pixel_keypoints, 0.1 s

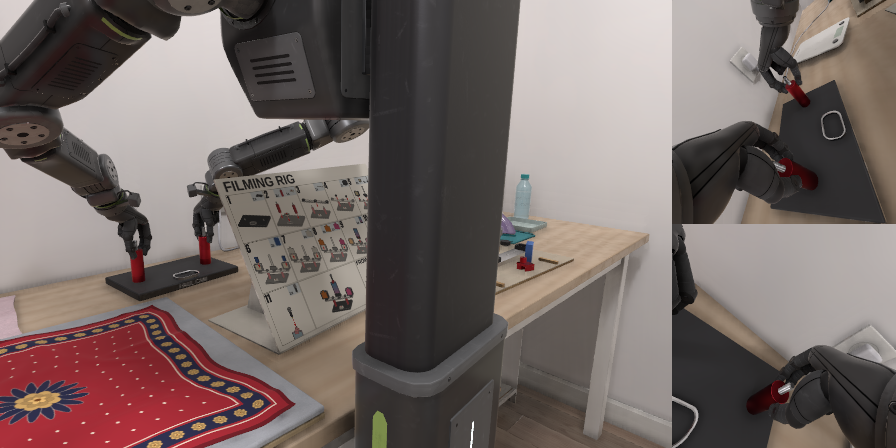R -322 33 1100, -1 98 20, -65 -16 75, 20, tips 10 23 104, 20 57 105, 5 54 105, -8 34 48, -18 34 43. L -433 61 969, -2 98 19, -16 19 -97, 20, tips 16 -25 104, 20 -56 105, 5 -58 105, -8 -34 48, -18 -34 44. Base. Camera 356, 1 -98 -22

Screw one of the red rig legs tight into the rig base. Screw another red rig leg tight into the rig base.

R366446497369520502368516496t503504499i499499500m500499500r500500500l500500500 L296458498296542509307537492t497498499i500501500m500503499r500500500l500500500 B500500500
